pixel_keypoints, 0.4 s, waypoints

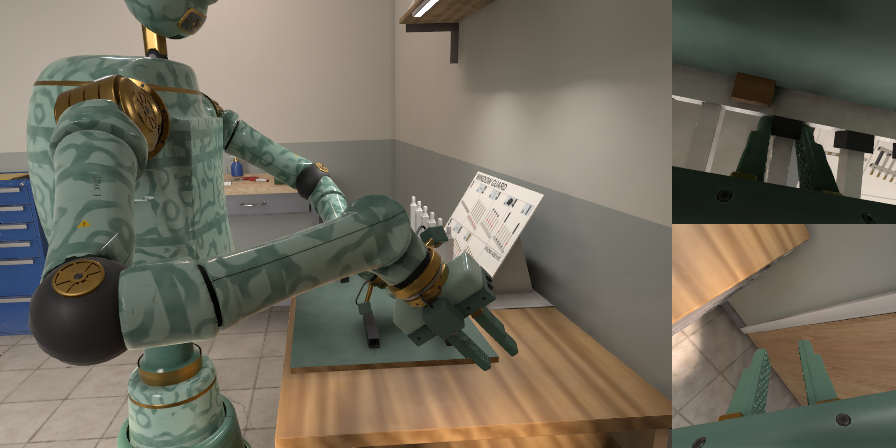R 191 154 563, 70 68 20, 69 -58 -43, 28. L 213 168 996, 85 49 18, -6 -24 97, 24. Base. Camera 455, -3 -97 -23

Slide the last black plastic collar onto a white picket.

R592590499640700500674674500 L551576501594607508602624492 B500500500
